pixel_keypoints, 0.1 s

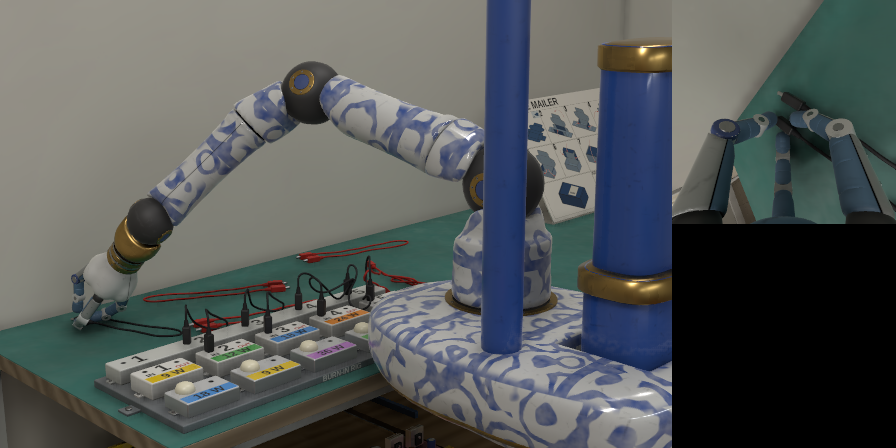R -428 155 1813, -54 63 55, 62 75 -25, 19, tips 0 -18 147, 16 7 146, -16 7 146. Base. Camera 599, -2 -97 -24

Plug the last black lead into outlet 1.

R280575501245627500255649501t500505500i496500501m503500501 B500500500
